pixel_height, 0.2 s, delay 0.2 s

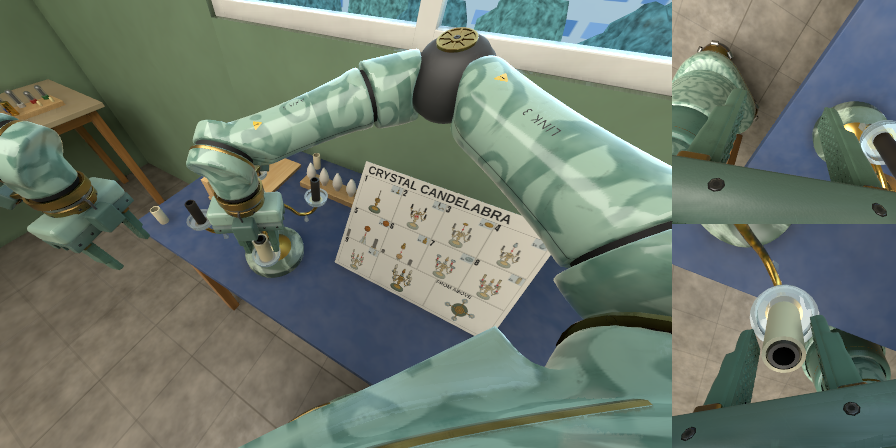R -145 401 274, 0 100 1, 100 0 8, 42. L -383 379 254, 1 100 1, 22 -1 97, 58. Base. Head -22 51. Camera 633, 0 77 63, 100 0 0

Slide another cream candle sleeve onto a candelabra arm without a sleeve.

R259239249500501500500 L127247253
